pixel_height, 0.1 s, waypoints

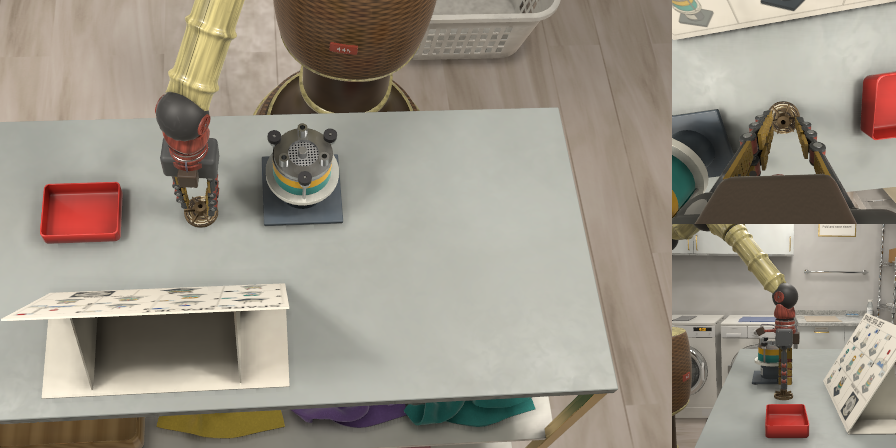R -179 1466 793, 0 100 0, -100 0 4, 36. Base. Camera 1522, 5 89 46, 100 -5 0

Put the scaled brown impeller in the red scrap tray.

R198202042500501499500 B500499500
